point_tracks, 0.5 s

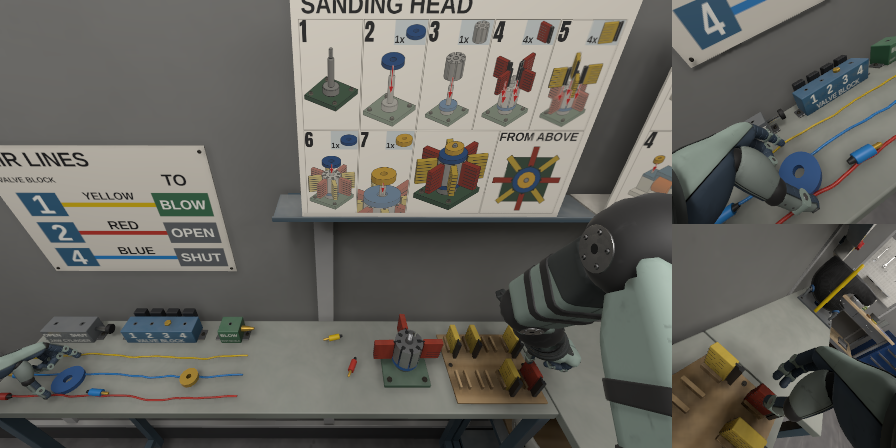R 413 276 598, -1 71 70, 100 1 0, 20, tips 13 23 105, 20 56 106, 5 55 105, -8 34 55. L -588 318 626, 41 74 53, 0 58 -81, 50, tips 12 3 105, 13 -82 106, 5 -36 62, -8 -33 55. Base. Head 0 35. Camera 653, 0 -82 -57
0: (571.5, 332.0, 0.514)
1: (527.9, 358.4, 0.598)
2: (547.2, 358.6, 0.598)
3: (0.013, 0.023, 0.105)
4: (0.020, 0.056, 0.106)
5: (0.005, 0.055, 0.105)
6: (-0.008, 0.034, 0.055)
10: (3.2, 342.5, 0.562)
11: (46.9, 389.0, 0.598)
12: (71.9, 356.4, 0.655)
13: (0.012, 0.003, 0.105)
14: (0.013, -0.082, 0.106)
15: (0.005, -0.036, 0.062)
16: (-0.008, -0.033, 0.055)
base: (0.000, 0.000, 0.000)
head: (-0.002, 0.609)

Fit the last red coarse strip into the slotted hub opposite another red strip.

0: (565.6, 340.6, 0.527)
1: (522.5, 365.2, 0.611)
2: (544.1, 365.6, 0.611)
3: (0.013, 0.020, 0.105)
4: (0.020, 0.058, 0.106)
5: (0.005, 0.058, 0.105)
10: (3.3, 342.4, 0.563)
11: (47.0, 389.0, 0.598)
12: (72.0, 356.4, 0.655)
15: (0.005, -0.036, 0.061)
16: (-0.008, -0.033, 0.056)
